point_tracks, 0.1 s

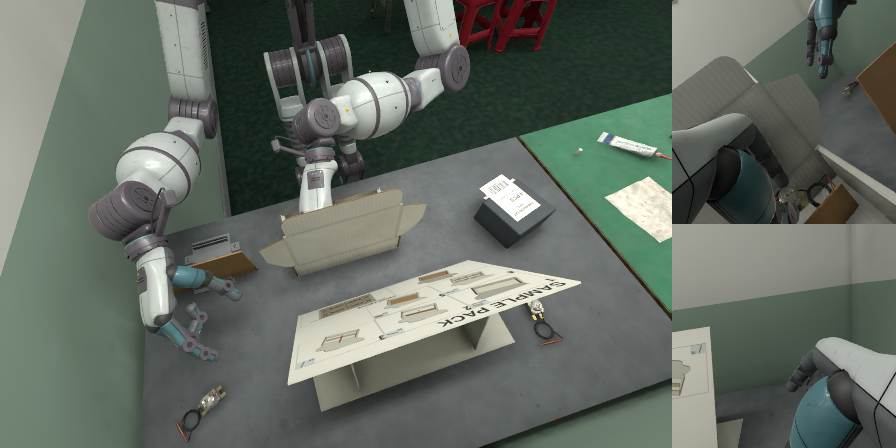R -204 174 532, 71 53 47, -13 74 -65, 60, tips 22 4 153, 21 114 155, 8 55 93. L -31 30 690, 16 76 63, 1 -64 77, 10, tips 22 -38 153, 23 -80 154, 9 -56 79. Base. Camera 1489, -8 -50 -86
0: (153.6, 292.0, 0.476)
1: (228.6, 300.2, 0.558)
2: (211.4, 343.4, 0.505)
3: (0.022, 0.004, 0.153)
4: (0.021, 0.114, 0.155)
5: (0.008, 0.055, 0.093)
10: (310.9, 193.0, 0.614)
11: (322.0, 231.8, 0.701)
12: (321.3, 240.4, 0.678)
13: (0.022, -0.038, 0.153)
14: (0.023, -0.080, 0.154)
15: (0.009, -0.056, 0.079)
base: (0.000, 0.000, 0.000)

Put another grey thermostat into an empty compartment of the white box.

0: (146.7, 306.6, 0.460)
1: (218.8, 314.3, 0.551)
2: (208.5, 350.6, 0.506)
3: (0.022, 0.016, 0.153)
4: (0.021, 0.103, 0.155)
10: (311.5, 183.2, 0.599)
11: (322.1, 224.0, 0.686)
12: (321.5, 232.8, 0.663)
13: (0.022, -0.037, 0.153)
14: (0.023, -0.080, 0.155)
